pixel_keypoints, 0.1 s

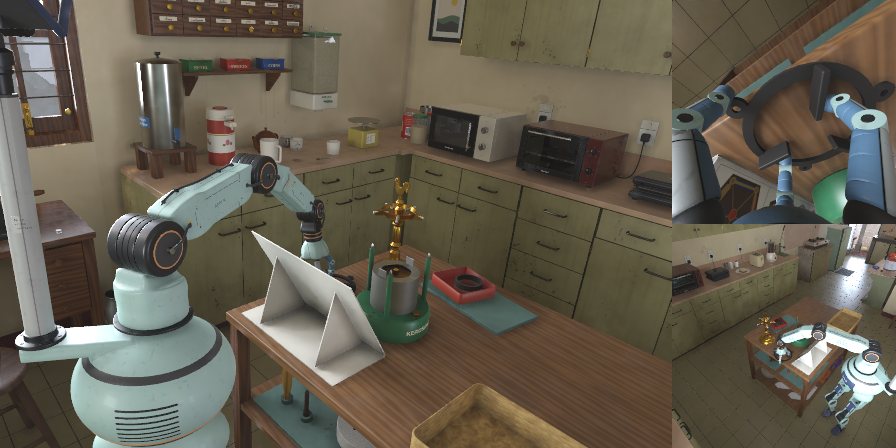R -61 192 1716, 9 94 32, 93 3 -36, 102, tips 0 -68 147, 42 25 147, -50 32 147. Base. Camera 846, 5 -92 -38

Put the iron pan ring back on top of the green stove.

R478524495467572494496576497t500527500i486487497m522470495 B500500500
